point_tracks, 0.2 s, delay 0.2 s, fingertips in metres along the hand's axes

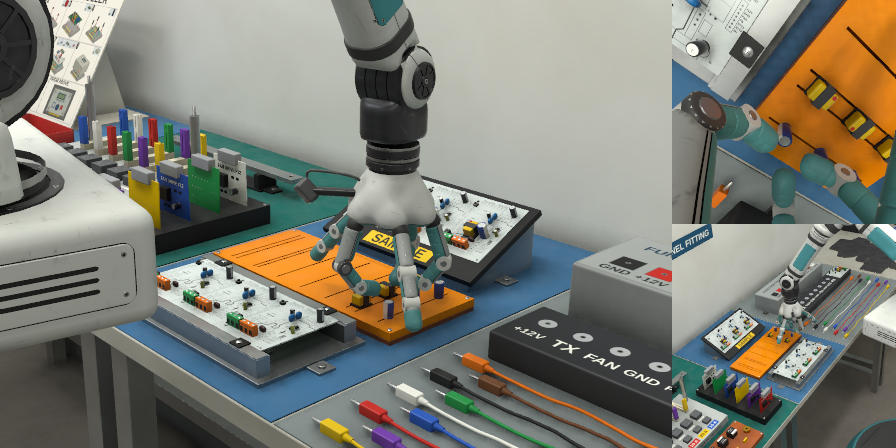R 62 78 1148, -1 94 33, 89 -14 44, 24, tips 0 -20 133, 113 -36 129, 12 16 132, -12 16 133, -113 -37 129. Base. Camera 488, 1 -94 -33
0: (390.9, 191.5, 1.108)
1: (371.5, 293.5, 1.138)
2: (404.6, 286.9, 1.157)
3 thumb: (0.000, -0.020, 0.133)
4 index: (0.113, -0.036, 0.129)
5 middle: (0.012, 0.016, 0.132)
6 ring: (-0.012, 0.016, 0.133)
7 little: (-0.113, -0.037, 0.129)
base: (0.000, 0.000, 0.000)

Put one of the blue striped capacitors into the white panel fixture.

0: (391.0, 202.8, 1.113)
1: (374.5, 303.6, 1.144)
2: (402.1, 297.8, 1.160)
3 thumb: (0.000, -0.014, 0.129)
4 index: (0.109, -0.035, 0.132)
5 middle: (0.009, 0.012, 0.129)
6 ring: (-0.008, 0.011, 0.129)
7 little: (-0.110, -0.036, 0.132)
